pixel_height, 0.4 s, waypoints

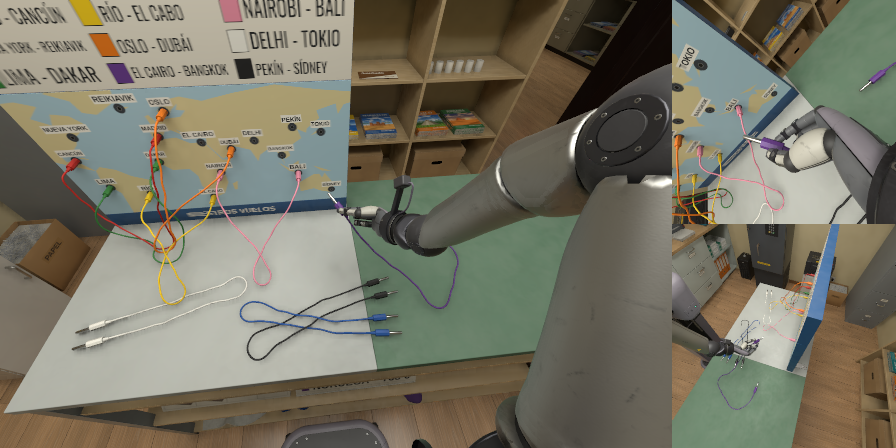R 17 413 401, -95 13 30, 31 63 71, 5, tips 13 27 104, 13 50 105, 6 38 54, -8 36 48. Base. Head -6 49. Camera 608, 0 75 66, 100 0 0

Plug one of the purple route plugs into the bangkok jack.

R299191215453530521495t502510497i501491498m500500500r500499500 B500501500
